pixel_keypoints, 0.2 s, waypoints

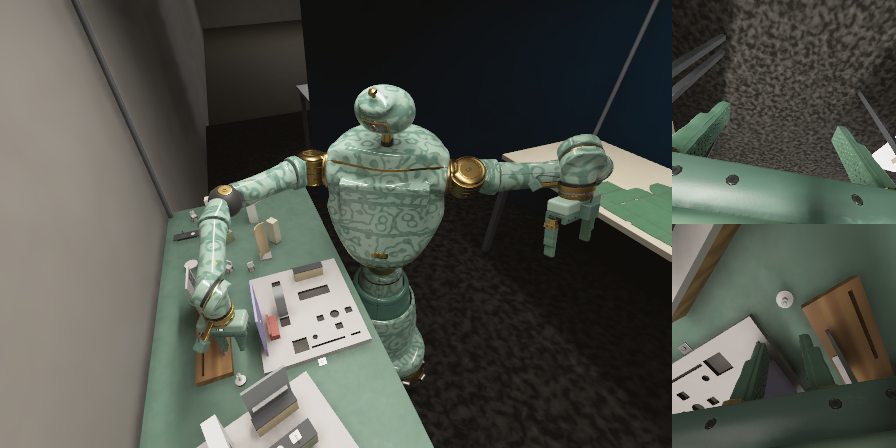R -266 316 853, 5 78 62, -100 4 3, 33. L 549 45 779, 16 90 41, 91 -29 30, 110. Base. Camera 908, -5 -79 -62

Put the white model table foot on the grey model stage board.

R386661514408696518387704506 L736457500 B500500500
